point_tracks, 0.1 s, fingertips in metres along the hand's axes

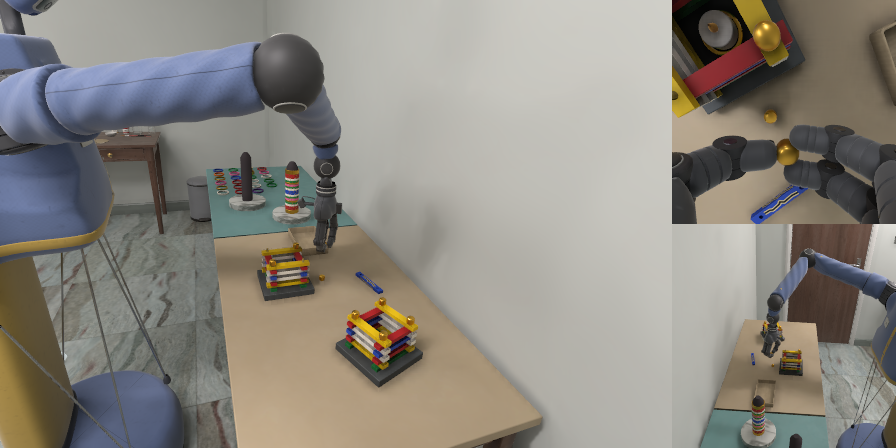R -37 73 1178, -4 91 40, 23 -38 89, 6, tips 0 -16 158, 15 14 160, -15 11 159. Base. Camera 644, 5 -92 -40
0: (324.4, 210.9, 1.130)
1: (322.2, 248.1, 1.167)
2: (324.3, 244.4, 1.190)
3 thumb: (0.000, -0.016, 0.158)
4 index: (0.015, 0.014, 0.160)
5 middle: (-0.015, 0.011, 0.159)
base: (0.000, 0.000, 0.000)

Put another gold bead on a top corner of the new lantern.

0: (316.5, 211.1, 1.072)
1: (314.1, 249.9, 1.110)
2: (315.9, 247.0, 1.128)
3 thumb: (0.000, -0.013, 0.156)
4 index: (0.015, 0.009, 0.158)
5 middle: (-0.015, 0.009, 0.158)
